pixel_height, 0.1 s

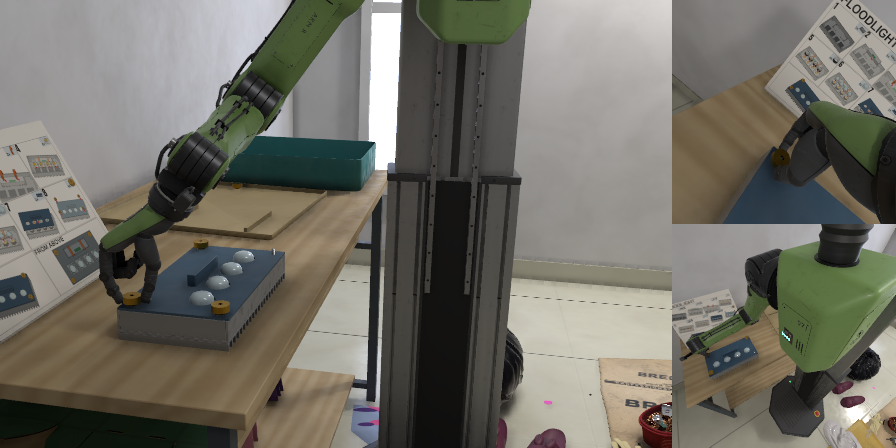R -293 396 955, 1 100 -1, -100 1 4, 12, tips 12 28 125, 17 64 125, 6 45 72, -10 41 63. Base. Camera 461, 0 28 96, 100 -2 0

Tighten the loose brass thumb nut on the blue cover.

R131294066500500500488t505499500i498501500m500500500r500500500 B500500500
